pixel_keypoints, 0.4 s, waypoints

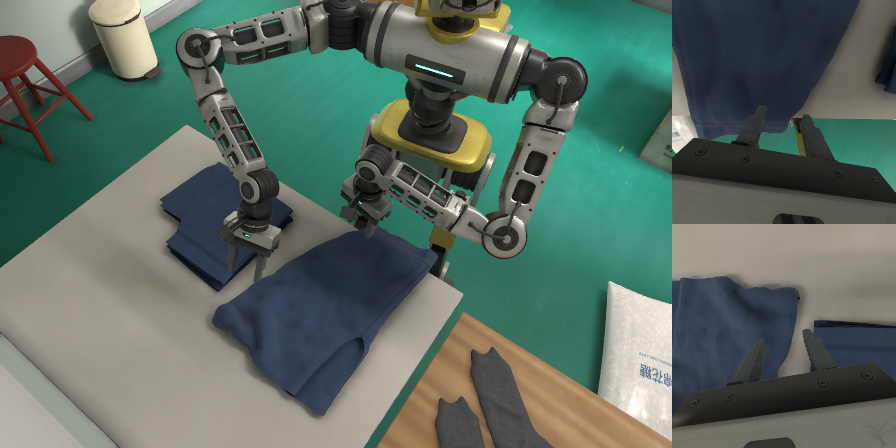R -196 101 1079, -23 83 50, -92 -35 17, 51. L 57 2 1166, -9 59 80, -68 -63 38, 48. Base. Camera 1052, 2 -57 -82

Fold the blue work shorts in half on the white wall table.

R405525501407605495381577507 L509448522495484520518507523 B500500500
